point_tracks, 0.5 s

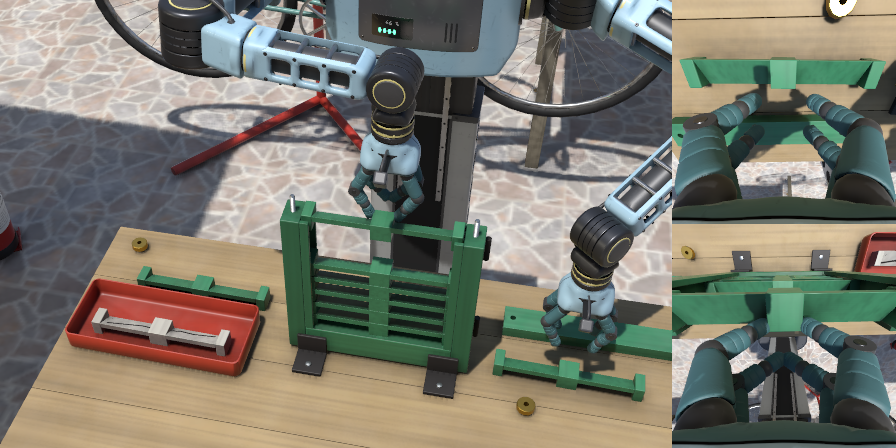R 76 -30 1349, -1 73 68, -98 -15 15, 25, tips 18 -20 130, 19 22 131, -19 5 126, -19 -6 126. L 385 177 1457, 1 72 69, -97 -16 18, 41, tips 18 29 131, 19 -29 131, -19 -29 131, -19 29 131. Base. Camera 1987, -2 -72 -69
0: (390.5, 139.3, 1.267)
1: (401.3, 205.4, 1.346)
2: (371.4, 200.8, 1.352)
3: (0.018, -0.020, 0.130)
4: (0.019, 0.022, 0.131)
5: (-0.019, 0.005, 0.126)
6: (-0.019, -0.006, 0.126)
10: (587.8, 282.8, 1.374)
11: (554.8, 329.7, 1.463)
12: (593.6, 336.5, 1.452)
13: (0.018, 0.029, 0.131)
14: (0.019, -0.029, 0.131)
15: (-0.019, -0.029, 0.131)
16: (-0.019, 0.029, 0.131)
base: (0.000, 0.000, 0.000)

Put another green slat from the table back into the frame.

0: (389.3, 176.8, 1.314)
1: (395.2, 237.7, 1.394)
2: (375.7, 234.6, 1.399)
3: (0.018, 0.002, 0.121)
4: (0.018, -0.015, 0.111)
5: (-0.019, -0.011, 0.115)
6: (-0.019, 0.011, 0.115)
10: (582.5, 304.6, 1.407)
11: (550.5, 349.0, 1.496)
12: (588.4, 355.9, 1.485)
15: (-0.019, -0.028, 0.130)
